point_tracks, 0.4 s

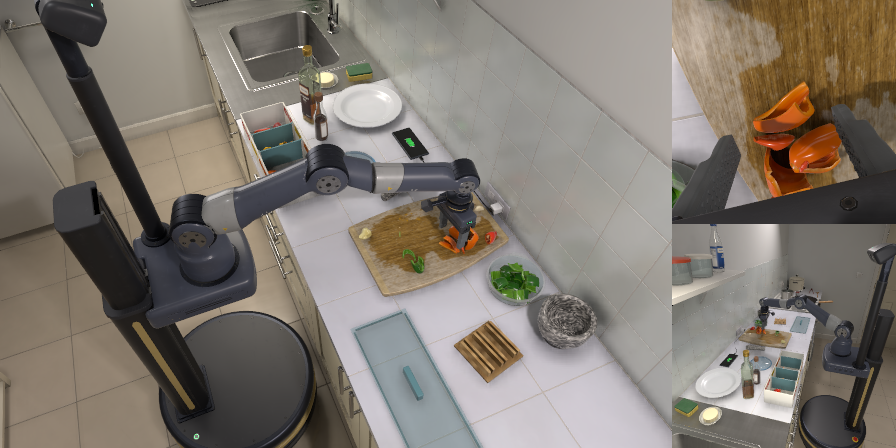R 320 27 1450, 5 64 77, -45 -67 59, 73. Base. Camera 1226, -4 -64 -77
0: (456.5, 203.7, 1.358)
1: (460.7, 244.4, 1.423)
2: (441.3, 221.5, 1.477)
base: (0.000, 0.000, 0.000)

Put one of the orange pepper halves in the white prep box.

0: (455.0, 214.6, 1.390)
1: (458.8, 253.5, 1.456)
2: (440.4, 231.5, 1.509)
